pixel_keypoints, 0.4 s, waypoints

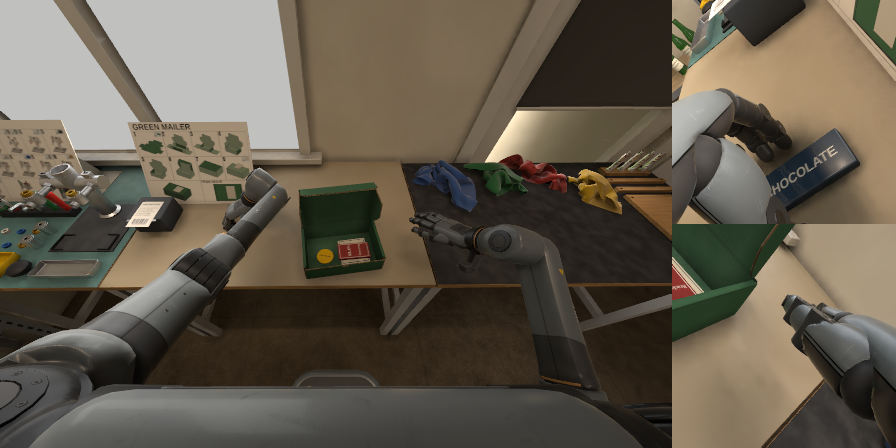R 282 68 651, -3 53 84, -42 -78 47, 28, tips 58 103 74, 33 143 97, 6 152 102, -22 144 97. L -335 -2 828, 0 62 78, 98 -14 12, 69, tips 17 -4 124, 27 -88 125, 6 -89 125, -16 -89 121. Base. Head 0 52. Camera 1468, 0 -62 -79

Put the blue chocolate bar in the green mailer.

R615501500601544500590523500t500501500i500500500m500500500r500500500 L398464500419495499399500501t500493500i500509500m500509500r500508500 B500500500 E500500
